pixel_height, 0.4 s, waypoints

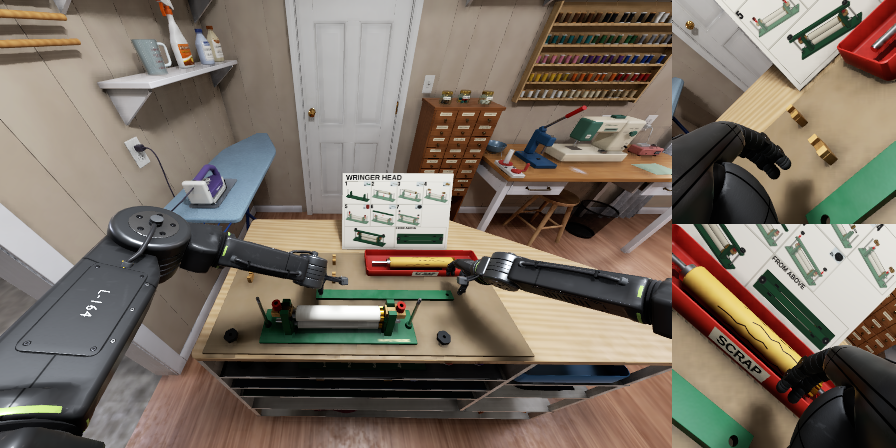R 367 582 411, 0 100 0, 1 0 100, 57, tips 13 4 105, 20 74 105, 5 74 105, -9 33 55, -18 33 50. L -45 588 415, 0 100 -1, -1 -1 -100, 58, tips 13 -4 105, 19 -74 105, 5 -75 106, -9 -34 56, -18 -33 50. Base. Camera 669, 0 65 76, 100 0 0

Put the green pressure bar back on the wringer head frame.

R451286062500500500501t500500500i500500500m500500500r500500500l499500499 L321285062501500500501t500500500i500500500m500500500r500500500l501500499 B500500500
